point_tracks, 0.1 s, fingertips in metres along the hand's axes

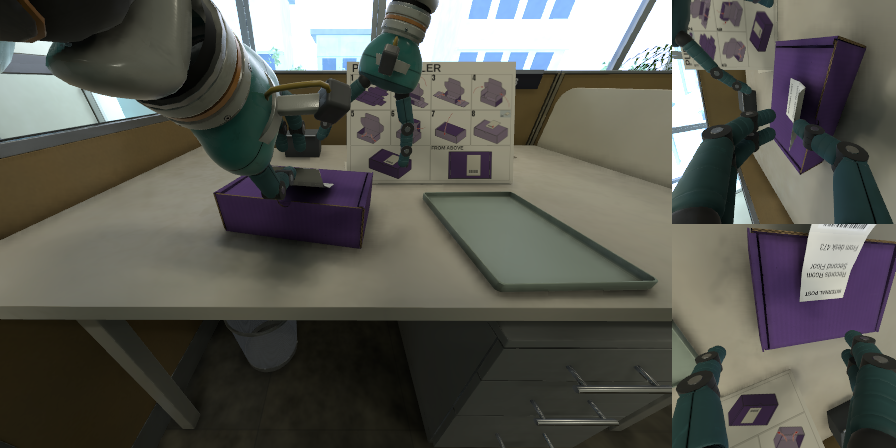R 48 -138 390, -27 79 55, -94 -34 2, 126, tips 0 -75 145, 12 74 147, -12 74 147. L -59 -83 279, 12 1 99, -5 100 0, 18, tips 0 19 146, 12 -17 147, -12 -17 146. Base. Head 0 32. Camera 221, 0 -85 -53
0: (391.5, 61.0, 0.324)
1: (402.8, 157.3, 0.389)
2: (323.1, 129.2, 0.391)
3 thumb: (0.000, -0.075, 0.145)
4 index: (0.012, 0.074, 0.147)
5 middle: (-0.012, 0.074, 0.147)
10: (232.0, 105.3, 0.160)
11: (286.8, 171.6, 0.279)
12: (288.3, 140.6, 0.279)
13 thumb: (0.000, 0.019, 0.146)
14 index: (0.012, -0.017, 0.147)
15 middle: (-0.012, -0.017, 0.146)
base: (0.000, 0.000, 0.000)
head: (-0.001, 0.559)

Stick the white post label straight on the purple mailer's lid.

0: (391.3, 60.4, 0.324)
1: (402.7, 156.9, 0.389)
2: (323.0, 128.7, 0.391)
3 thumb: (0.000, -0.076, 0.145)
4 index: (0.012, 0.073, 0.147)
10: (239.9, 137.1, 0.171)
11: (289.4, 185.5, 0.291)
12: (290.8, 155.5, 0.290)
13 thumb: (0.000, 0.018, 0.145)
